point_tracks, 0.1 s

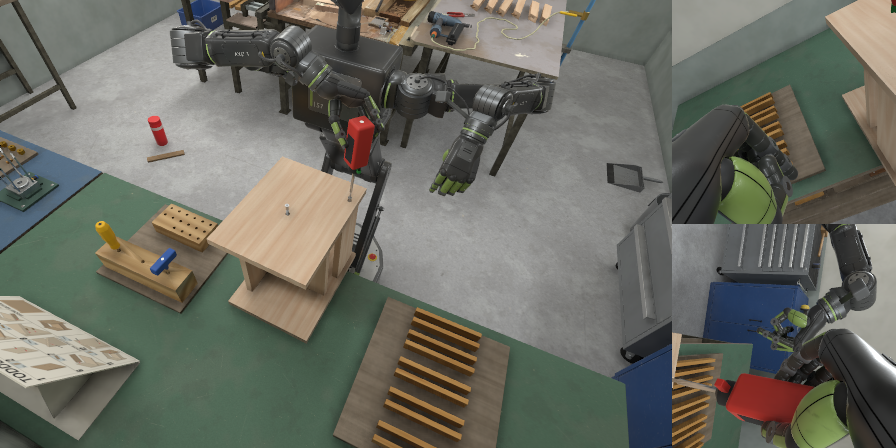R 45 -180 801, 21 97 11, 92 -24 30, 36, tips 13 18 124, 21 68 125, 4 70 125, -13 72 121, -28 88 110. L 235 -85 893, -27 56 78, 34 -70 62, 0, tips 21 -44 80, 18 -48 125, 7 -44 74, -10 -40 67, -22 -39 59. Base. Camera 1778, 6 -64 -77
0: (344.1, 82.1, 0.788)
1: (343.9, 141.1, 0.793)
2: (367.7, 136.7, 0.810)
3: (0.013, 0.018, 0.124)
4: (0.021, 0.068, 0.125)
5: (0.004, 0.070, 0.125)
6: (-0.013, 0.072, 0.121)
7: (-0.028, 0.088, 0.110)
10: (460.1, 151.5, 0.799)
11: (434.1, 184.5, 0.899)
12: (432.6, 189.9, 0.887)
13: (0.021, -0.044, 0.080)
14: (0.018, -0.048, 0.125)
15: (0.007, -0.044, 0.074)
16: (-0.010, -0.040, 0.067)
17: (-0.022, -0.039, 0.059)
base: (0.000, 0.000, 0.000)

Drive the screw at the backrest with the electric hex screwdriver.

0: (344.8, 84.5, 0.790)
1: (346.7, 142.8, 0.798)
2: (364.3, 139.7, 0.810)
3: (0.029, 0.059, 0.109)
4: (0.020, 0.052, 0.120)
5: (0.003, 0.060, 0.122)
6: (-0.012, 0.066, 0.121)
10: (460.2, 151.6, 0.799)
11: (434.2, 184.6, 0.900)
12: (432.7, 190.0, 0.887)
13: (0.021, -0.045, 0.081)
14: (0.017, -0.048, 0.124)
16: (-0.010, -0.040, 0.066)
17: (-0.022, -0.039, 0.060)
